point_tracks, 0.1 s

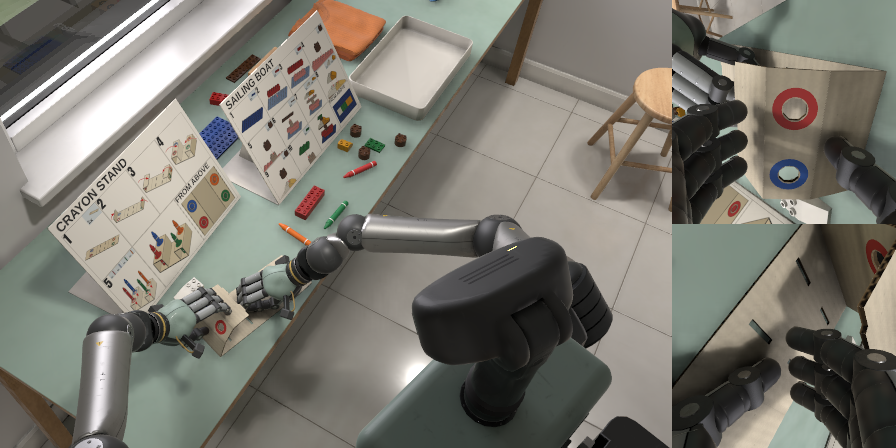R -193 179 1507, -73 49 47, -66 -36 -66, 5, tips 0 -12 144, 23 11 147, 0 11 147, -23 11 147. L -262 196 1432, 52 0 86, -51 80 31, 54, tips 0 38 145, 23 -34 146, 0 -34 146, -23 -34 146. Base. Camera 1336, 3 -61 -79
0: (285.3, 279.3, 1.451)
1: (251.4, 305.6, 1.515)
2: (243.0, 302.5, 1.498)
3: (0.000, -0.012, 0.144)
4: (0.023, 0.011, 0.147)
5: (0.000, 0.011, 0.147)
6: (-0.023, 0.011, 0.147)
10: (168.3, 324.2, 1.329)
11: (201.9, 330.1, 1.443)
12: (217.9, 303.0, 1.420)
13: (0.000, 0.038, 0.145)
14: (0.023, -0.034, 0.146)
15: (0.000, -0.034, 0.146)
16: (-0.023, -0.034, 0.146)
base: (0.000, 0.000, 0.000)

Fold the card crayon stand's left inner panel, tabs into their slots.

0: (286.2, 283.8, 1.458)
1: (256.8, 311.9, 1.530)
2: (240.6, 306.0, 1.499)
3: (0.000, -0.035, 0.150)
4: (0.023, 0.011, 0.146)
5: (0.000, 0.011, 0.146)
6: (-0.023, 0.011, 0.146)
10: (168.2, 324.0, 1.330)
11: (202.4, 329.2, 1.444)
12: (217.4, 303.6, 1.422)
13: (0.000, 0.037, 0.145)
14: (0.023, -0.030, 0.148)
15: (0.000, -0.030, 0.148)
16: (-0.023, -0.030, 0.148)
